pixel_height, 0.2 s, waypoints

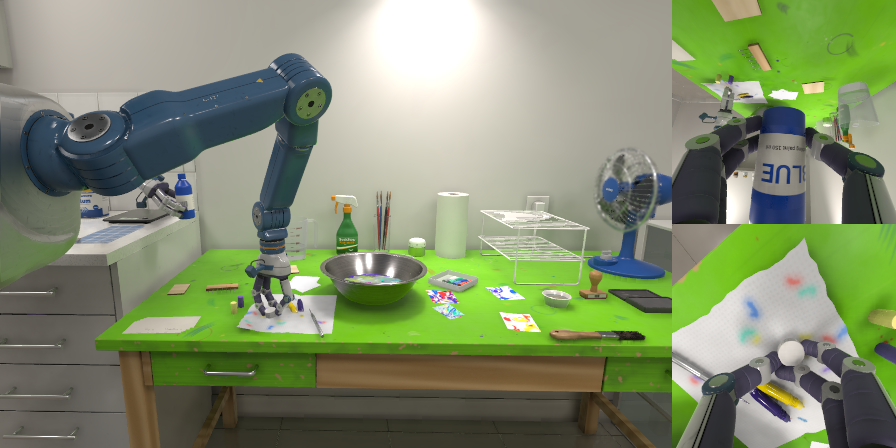R -150 401 915, 0 100 -1, -85 1 53, 4, tips 0 -10 142, 12 25 147, -12 -3 138. L -453 198 1186, 81 58 -9, 11 0 99, 39, tips 0 27 145, 12 -29 146, -12 -28 146. Camera 419, 0 20 98, 100 0 0

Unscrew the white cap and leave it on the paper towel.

R274309016500500500496t500526485i500465487m500496498 L184208222500500500485t500468486i500528490m500528490
